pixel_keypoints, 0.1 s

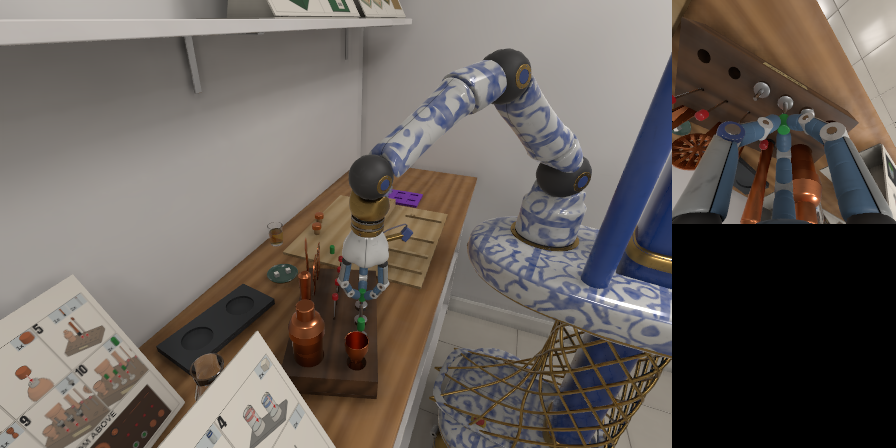R 54 135 728, -2 85 53, -9 53 -85, 10, tips 0 -13 146, 11 6 147, -11 6 146. Base. Camera 616, -1 -87 -49

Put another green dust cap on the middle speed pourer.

R529525502525593496525603507t500509496i489494494m509494495 B500500500
